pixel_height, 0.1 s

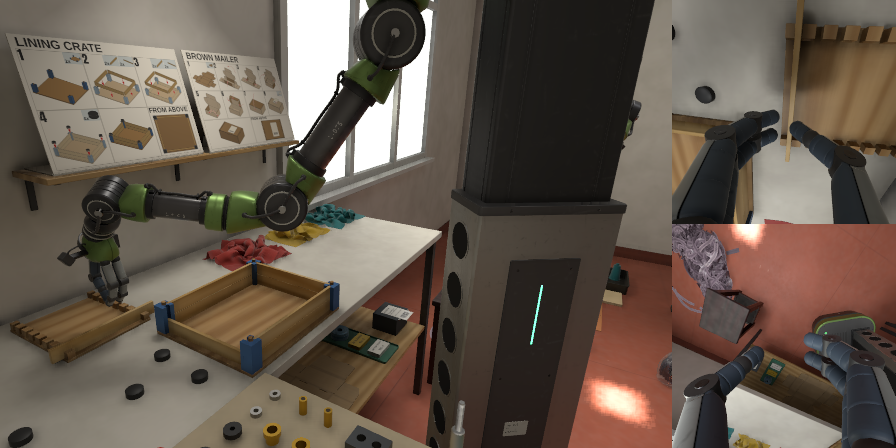R 745 264 1254, 0 100 8, 2 8 -100, 44, tips 0 -31 146, 12 30 146, -12 30 146. L -488 454 851, 8 100 -4, -85 9 52, 11, tips 0 15 145, 12 -13 147, -12 -14 147. Base. Camera 553, 1 31 95, 100 -2 0

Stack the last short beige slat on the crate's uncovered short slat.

R582183289500500500501t500500500i500501500m500501500 L096302082500499501501t500500500i500500500m500500500 B500500500
